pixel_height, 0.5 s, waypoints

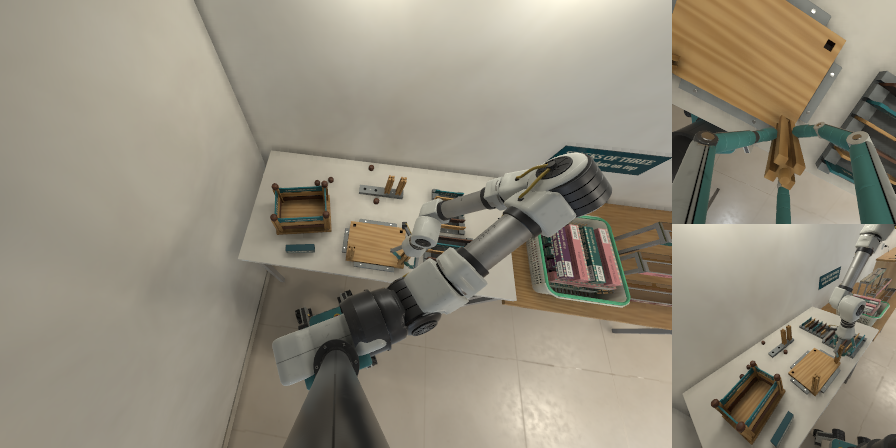R 276 1029 274, 1 100 -1, 99 -1 -16, 23, tips 0 -16 197, 17 9 198, -17 9 199. Base. Camera 1133, 0 92 38, 100 0 0

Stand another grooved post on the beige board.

R402258090500500500485t500505498i486497496m514496496 B500500500
